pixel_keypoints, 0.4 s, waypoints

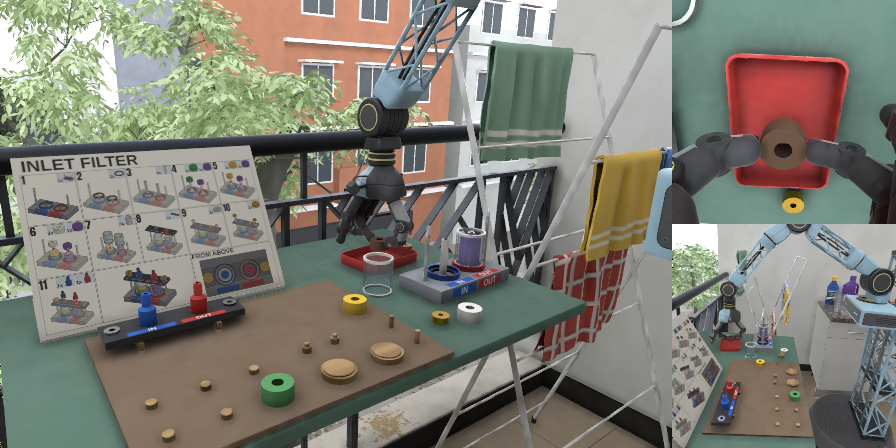R 98 41 1115, 0 96 26, -67 -20 72, 36, tips 0 -31 158, 30 95 176, 0 28 160, -30 108 170. Base. Camera 386, 2 -96 -27

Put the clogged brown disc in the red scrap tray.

R543461506549541511536535501t500506498i500500500m500490497r500500500 B500500500
